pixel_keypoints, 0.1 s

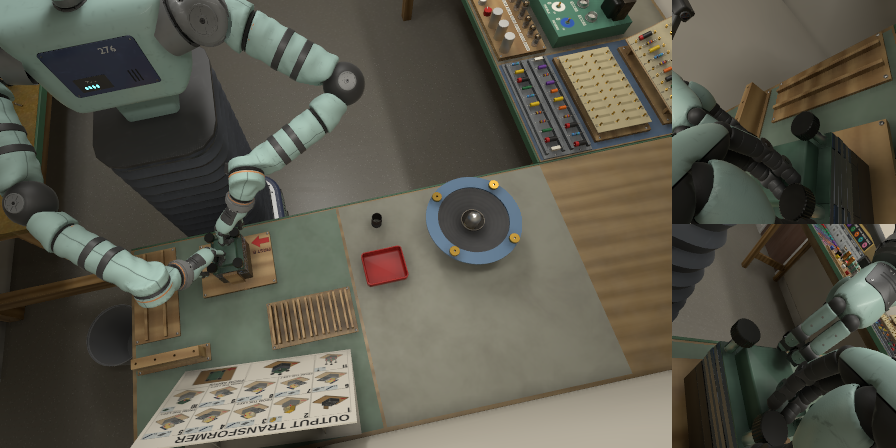R -302 106 1019, 7 37 93, 63 -74 25, 26, tips 13 20 104, 20 59 105, 5 58 105. L -255 21 1051, 6 37 93, 64 -73 25, 25, tips 13 -21 104, 20 -59 105, 5 -58 105. Base. Camera 1097, -7 -37 -93

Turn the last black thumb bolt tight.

R357541500370573500381555499t500504500i500496500m500497500 L382483501404503500393520501t500496500i500504500m500505500 B500500500
